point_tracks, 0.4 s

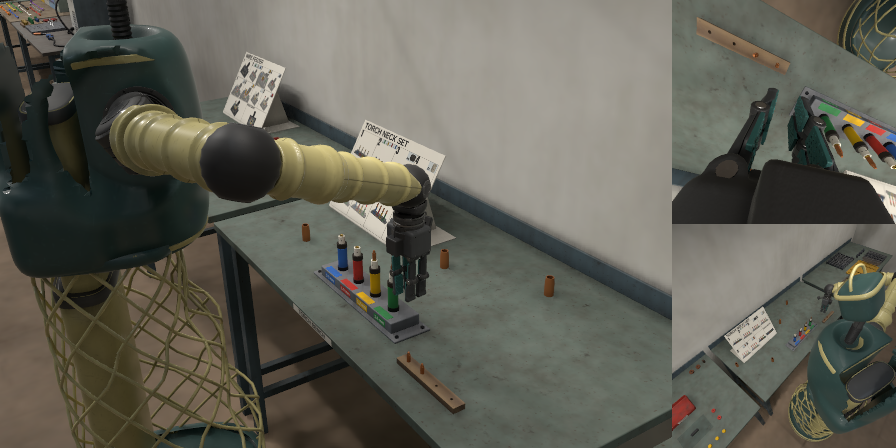R 155 133 1526, 5 90 43, -60 -32 74, 26. Base. Camera 957, -5 -90 -43
0: (407.8, 235.1, 1.475)
1: (415.7, 290.1, 1.509)
2: (401.1, 281.9, 1.543)
base: (0.000, 0.000, 0.000)

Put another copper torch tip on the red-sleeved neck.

0: (414.1, 252.5, 1.440)
1: (423.9, 307.2, 1.479)
2: (404.7, 301.0, 1.504)
